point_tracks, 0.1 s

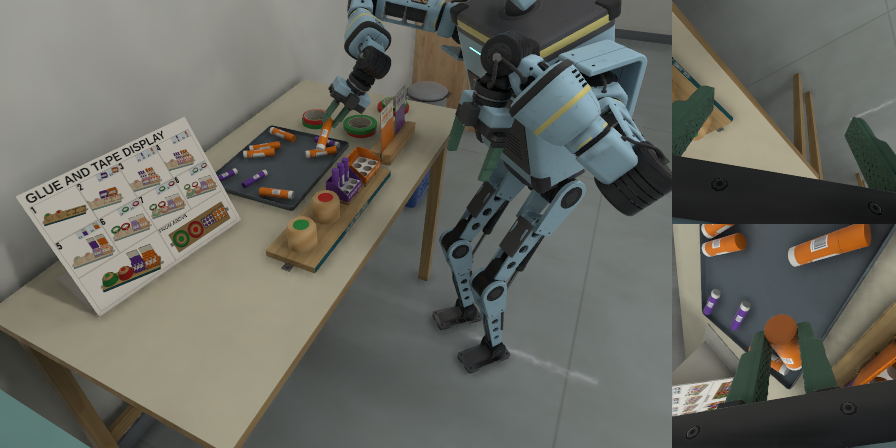R -17 -301 1429, -58 65 50, 80 34 49, 23. L 262 -128 969, -16 80 57, 32 59 -74, 110. Base. Camera 833, -3 -77 -64
0: (353.7, 87.4, 1.369)
1: (323.2, 116.5, 1.418)
2: (335.3, 123.1, 1.439)
10: (487.9, 100.6, 0.900)
11: (485.3, 175.2, 0.921)
12: (451.2, 142.7, 1.017)
base: (0.000, 0.000, 0.000)

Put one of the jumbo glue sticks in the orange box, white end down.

0: (358.8, 87.1, 1.345)
1: (327.6, 116.0, 1.397)
2: (338.4, 121.0, 1.421)
10: (488.1, 100.4, 0.900)
11: (485.4, 175.0, 0.921)
12: (451.3, 142.5, 1.017)
